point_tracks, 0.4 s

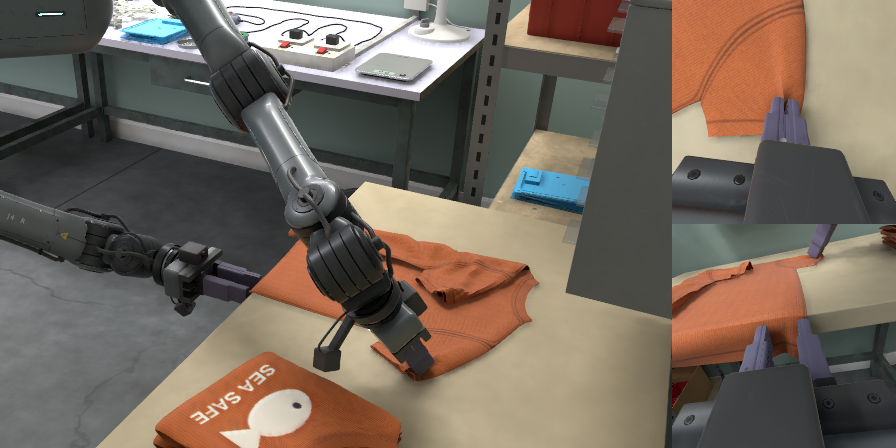R -135 98 1134, 91 22 -35, -41 41 -81, 28. L 106 173 947, 46 62 63, 47 43 -77, 2. Base. Camera 1366, 4 -88 -47
0: (180.8, 267.9, 1.176)
1: (254.4, 279.6, 1.154)
2: (238.6, 294.8, 1.115)
10: (378.1, 306.7, 0.871)
11: (423.1, 363.6, 0.938)
12: (413.3, 353.5, 0.956)
base: (0.000, 0.000, 0.000)

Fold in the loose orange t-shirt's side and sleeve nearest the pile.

0: (181.9, 267.9, 1.176)
1: (255.5, 279.6, 1.154)
2: (239.7, 294.8, 1.115)
10: (377.7, 307.7, 0.873)
11: (422.1, 363.9, 0.941)
12: (413.4, 354.9, 0.956)
